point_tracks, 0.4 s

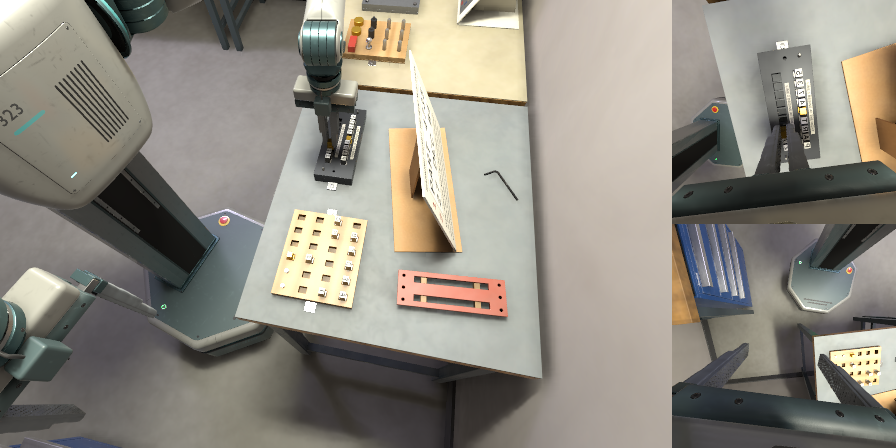R -294 174 452, 5 45 89, 44 -81 38, 128. L -14 -210 862, 5 45 89, 98 15 -13, 11. Base. Camera 1540, -5 -45 -89
0: (32.1, 344.4, 0.345)
1: (66.3, 415.5, 0.424)
2: (145.7, 305.9, 0.481)
10: (325.9, 100.9, 0.755)
11: (335.6, 138.7, 0.860)
12: (323.4, 137.2, 0.864)
base: (0.000, 0.000, 0.000)

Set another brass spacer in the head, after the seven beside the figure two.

0: (31.6, 344.1, 0.345)
1: (66.1, 415.2, 0.424)
2: (145.5, 305.6, 0.481)
10: (325.5, 102.1, 0.757)
11: (334.6, 139.5, 0.862)
12: (323.9, 138.2, 0.866)
